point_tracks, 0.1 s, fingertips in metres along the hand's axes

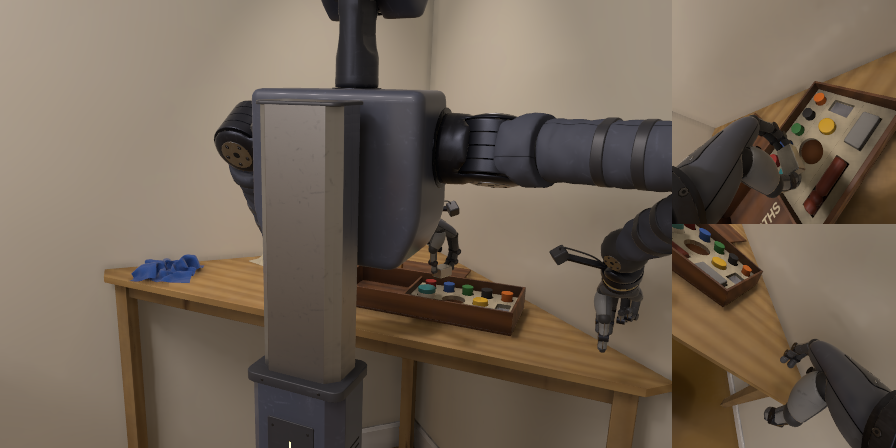R 501 209 1102, -1 97 23, 44 -21 88, 71, tips 15 4 124, 24 90 125, 6 90 125, -10 41 66, -21 39 60. L 259 102 1435, -2 97 24, -75 14 -65, 39, tips 15 -19 125, 23 -73 125, 6 -73 126, -10 -43 56, -22 -42 51. Base. Camera 550, 1 -97 -24
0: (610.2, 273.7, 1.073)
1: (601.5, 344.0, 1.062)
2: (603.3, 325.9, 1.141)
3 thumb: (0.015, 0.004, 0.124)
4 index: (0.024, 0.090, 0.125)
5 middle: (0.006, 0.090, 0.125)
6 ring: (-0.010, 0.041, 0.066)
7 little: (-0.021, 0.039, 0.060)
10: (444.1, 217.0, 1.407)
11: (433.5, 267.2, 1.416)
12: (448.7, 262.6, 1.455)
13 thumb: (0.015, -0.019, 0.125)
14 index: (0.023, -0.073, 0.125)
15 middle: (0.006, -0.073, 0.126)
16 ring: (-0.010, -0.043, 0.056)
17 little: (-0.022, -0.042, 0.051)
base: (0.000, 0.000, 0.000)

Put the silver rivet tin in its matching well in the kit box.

0: (610.1, 273.7, 1.073)
1: (601.4, 343.9, 1.062)
2: (603.2, 325.9, 1.141)
3 thumb: (0.015, 0.003, 0.124)
10: (457.2, 218.3, 1.397)
11: (449.1, 268.4, 1.410)
12: (459.1, 264.5, 1.441)
13 thumb: (0.016, -0.037, 0.121)
14 index: (0.023, -0.064, 0.123)
15 middle: (0.006, -0.063, 0.122)
17 little: (-0.022, -0.041, 0.051)
